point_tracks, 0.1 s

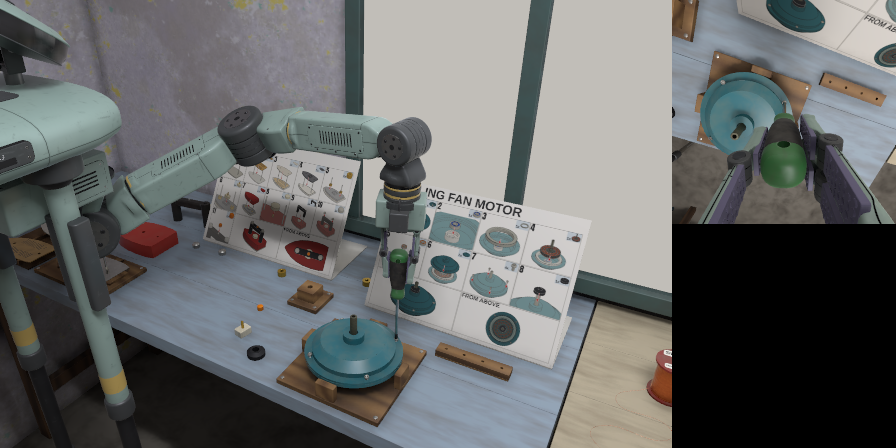R 116 81 1051, 1 88 47, 98 9 -19, 31. Base. Camera 1569, -2 -88 -47
0: (400.3, 208.9, 0.994)
1: (384.0, 265.8, 1.056)
2: (411.6, 268.6, 1.046)
base: (0.000, 0.000, 0.000)

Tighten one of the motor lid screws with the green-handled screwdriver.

0: (400.7, 209.9, 0.995)
1: (389.3, 263.9, 1.065)
2: (407.4, 272.2, 1.039)
